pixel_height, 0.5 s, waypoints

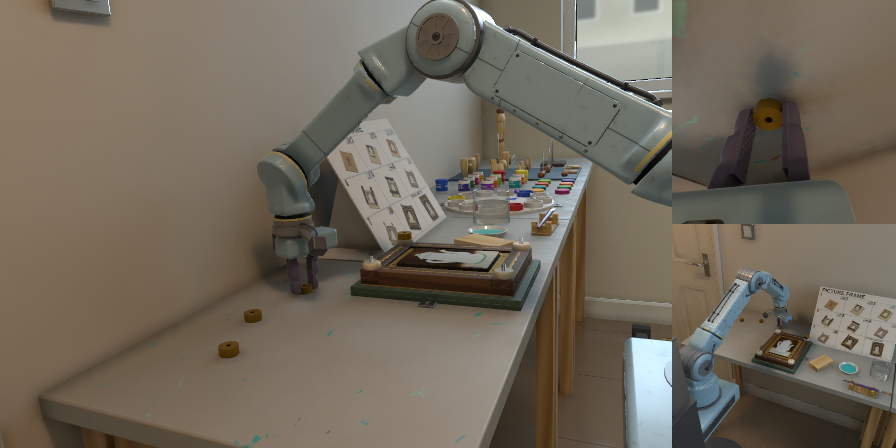R -85 288 904, 0 100 -1, -76 -1 -65, 25. Base. Camera 304, -1 20 98, 100 7 0

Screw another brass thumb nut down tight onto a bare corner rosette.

R308250073500496500475 B500500500
